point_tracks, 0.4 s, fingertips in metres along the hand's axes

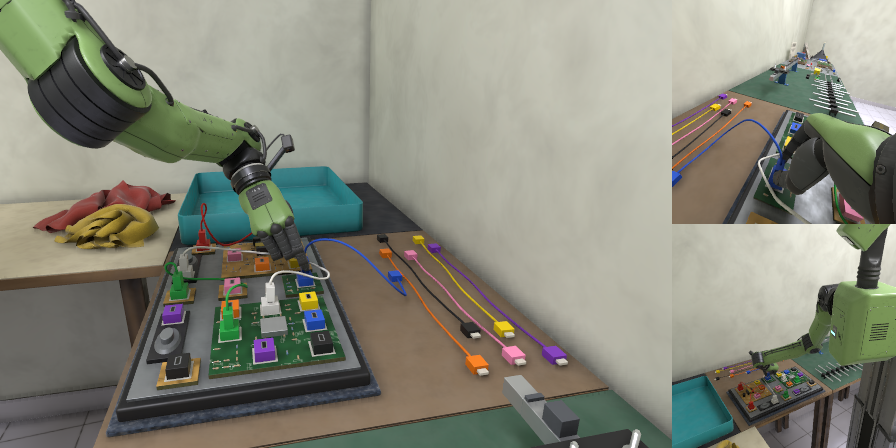R -55 57 713, 40 84 36, 20 30 -93, 5, tips 15 33 124, 16 61 125, 7 45 63, -10 43 56. Base. Camera 359, -1 -95 -32
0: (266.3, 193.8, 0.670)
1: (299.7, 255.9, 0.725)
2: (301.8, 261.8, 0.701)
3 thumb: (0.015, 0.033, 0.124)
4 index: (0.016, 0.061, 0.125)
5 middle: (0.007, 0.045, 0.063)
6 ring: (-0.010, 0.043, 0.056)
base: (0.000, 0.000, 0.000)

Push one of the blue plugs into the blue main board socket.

0: (270.6, 192.1, 0.680)
1: (299.5, 257.4, 0.727)
2: (301.1, 261.5, 0.708)
3 thumb: (0.017, 0.065, 0.110)
4 index: (0.021, 0.031, 0.110)
6 ring: (-0.010, 0.042, 0.056)
